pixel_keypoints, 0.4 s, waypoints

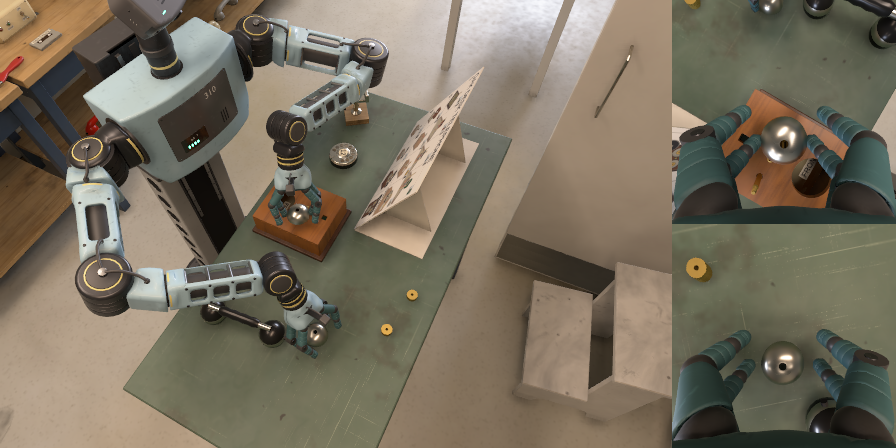R -37 250 1092, 36 69 63, -62 68 -39, 68, tips 19 -42 131, 19 42 131, -19 42 131, -19 -42 131. L -92 -21 1159, 6 83 55, -100 6 2, 68, tips 19 42 131, 19 -42 131, -19 -33 131, -19 33 132. Base. Camera 1953, -5 -53 -85

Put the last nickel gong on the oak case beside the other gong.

R462621512496644512469691510t500500500i500500500m500500500r500500500 L456429523443496521481493521t500500500i500500500m500509499r500491499 B500500500
